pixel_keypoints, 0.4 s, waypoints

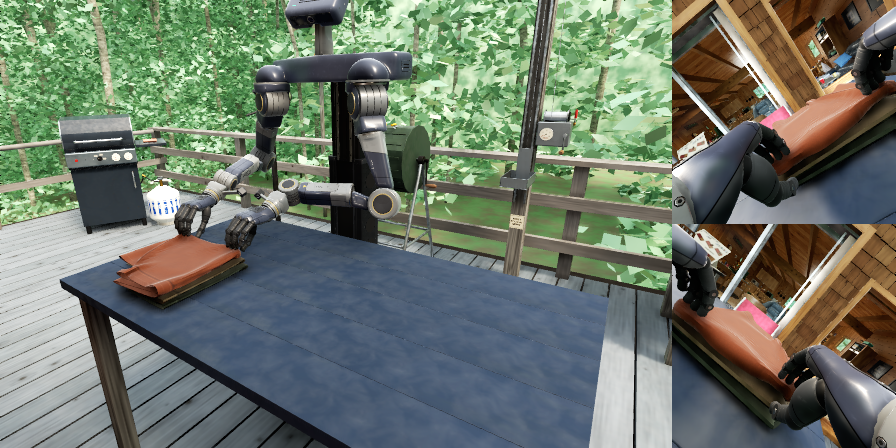R -454 30 1274, -18 97 -15, -35 -21 -91, 34, tips 15 22 124, 21 72 125, 4 72 126, -13 72 122, -28 74 109. L -290 63 1179, -35 93 -4, 55 24 80, 34, tips 14 -22 124, 21 -72 125, 4 -72 125, -12 -72 121, -27 -74 109. Base. Camera 1302, -2 -94 -33

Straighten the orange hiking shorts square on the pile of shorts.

R370455510369512515355507508t500500500i500501500m500501500r500501500l500500500 L420470510414529516398524510t501501500i500499500m500499500r500498500l500499500 B500500500
